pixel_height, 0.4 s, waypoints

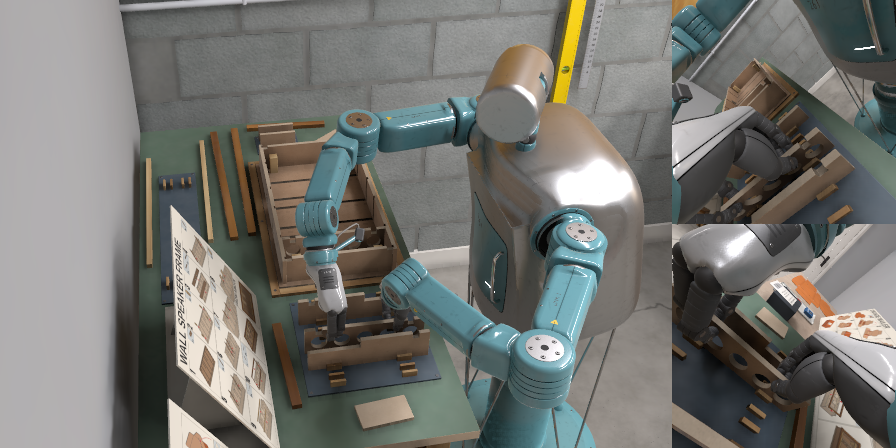R 2 1139 1147, 0 100 0, 18 0 -98, 3, tips 15 38 124, 20 56 125, 5 56 125. L 124 1138 1168, 0 100 0, 18 0 -98, 3, tips 15 -37 124, 22 -55 125, 4 -56 124. Base. Camera 1197, 0 61 79, 100 -1 0

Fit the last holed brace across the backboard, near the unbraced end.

R332325067500500500497t504533483i500479489m500488493 L394317067500500500497t504467483i497522488m500509496 B500500500
